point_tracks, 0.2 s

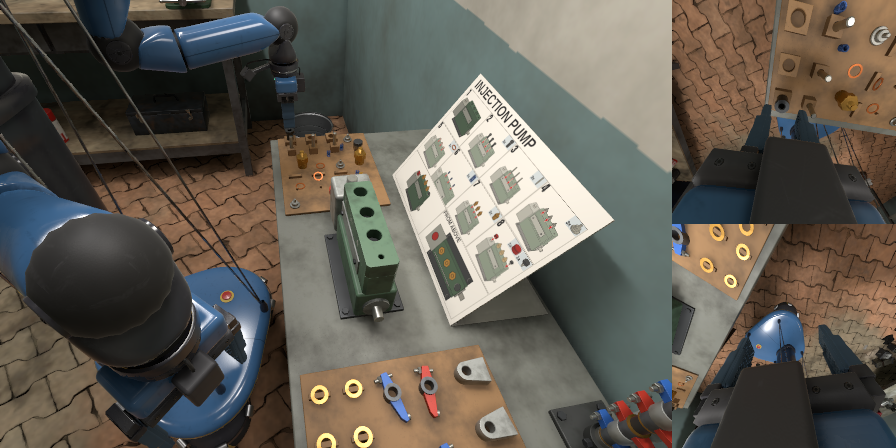R -148 180 383, -3 67 74, -56 61 -57, 94. L -125 -277 928, -2 67 74, 17 73 -66, 36. Base. Camera 590, 3 -67 -74
0: (161.8, 342.9, 0.294)
1: (236.4, 346.8, 0.415)
2: (154.3, 439.3, 0.350)
10: (283.8, 72.5, 0.839)
11: (288.5, 123.4, 0.910)
12: (286.7, 112.1, 0.946)
base: (0.000, 0.000, 0.000)

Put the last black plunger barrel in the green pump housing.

0: (161.8, 342.8, 0.293)
1: (236.4, 346.8, 0.415)
2: (154.3, 439.3, 0.350)
10: (283.6, 72.6, 0.841)
11: (288.2, 123.3, 0.912)
12: (286.5, 111.9, 0.948)
